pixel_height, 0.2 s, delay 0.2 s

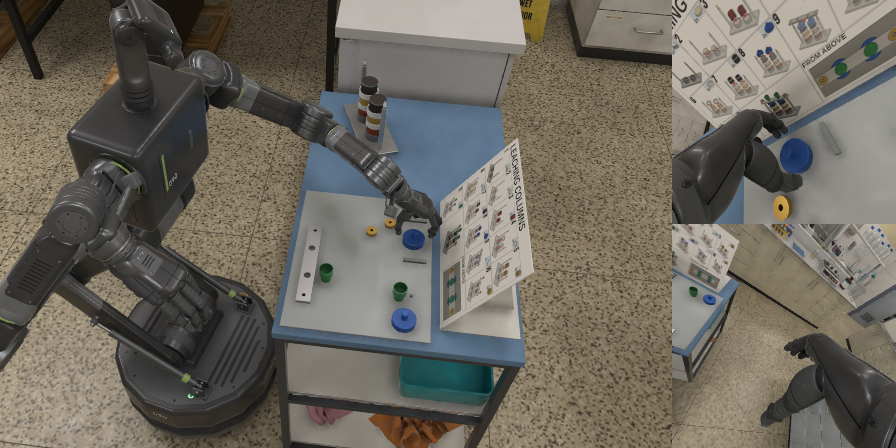R -238 857 560, 0 100 0, 95 0 -32, 96, tips 15 -12 123, 21 106 124, 4 106 125, -13 107 122, -28 104 102. L 250 1233 1040, 0 100 0, -100 0 1, 68, tips 15 -5 125, 24 -88 125, 7 -88 125, -10 -40 66, -21 -39 59. Base. Camera 1283, 3 76 65, 100 -3 0

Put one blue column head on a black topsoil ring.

R171301426 L413237024500500500494t500499499i500503500m500502500r500501500l500500501 B500500500
